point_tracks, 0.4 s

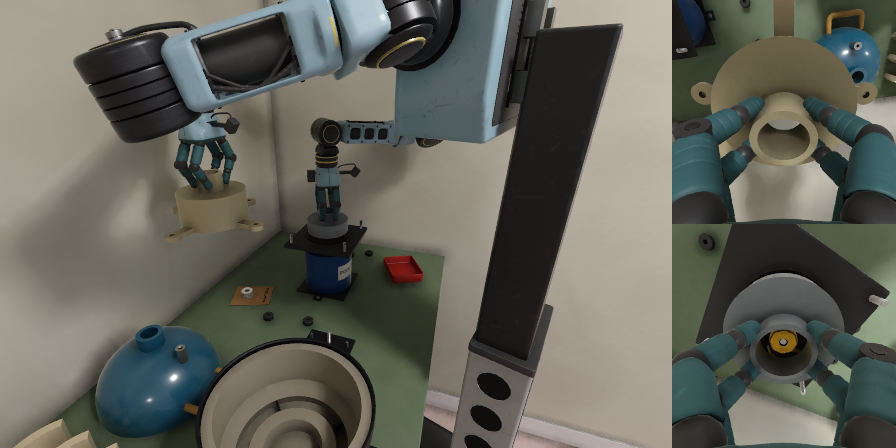R -24 -34 960, 0 91 41, 18 40 -90, 35, tips 19 -26 129, 19 26 130, -19 26 130, -19 -27 130. L -260 -91 702, 0 92 40, -46 36 -81, 30, tips 19 23 129, 19 -23 130, -19 -24 130, -19 24 130. Base. Camera 594, -1 -91 -40
0: (325.8, 169.3, 0.911)
1: (325.0, 207.4, 0.985)
2: (328.1, 214.6, 0.936)
3: (0.019, -0.026, 0.129)
4: (0.019, 0.026, 0.130)
5: (-0.019, 0.026, 0.130)
6: (-0.019, -0.027, 0.130)
10: (199.3, 118.2, 0.654)
11: (199.4, 181.8, 0.682)
12: (217.8, 175.7, 0.722)
13: (0.019, 0.023, 0.129)
14: (0.019, -0.023, 0.130)
15: (-0.019, -0.024, 0.130)
16: (-0.019, 0.024, 0.130)
base: (0.000, 0.000, 0.000)

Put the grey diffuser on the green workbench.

0: (330.5, 139.1, 0.856)
1: (330.7, 182.6, 0.923)
2: (331.2, 187.2, 0.887)
3: (0.018, -0.001, 0.120)
4: (0.019, -0.013, 0.110)
5: (-0.019, -0.013, 0.110)
6: (-0.019, 0.013, 0.110)
10: (199.4, 117.4, 0.653)
11: (202.4, 180.1, 0.687)
12: (215.2, 175.9, 0.715)
13: (0.018, -0.004, 0.118)
14: (0.021, 0.018, 0.106)
15: (-0.017, 0.019, 0.104)
16: (-0.017, -0.018, 0.106)
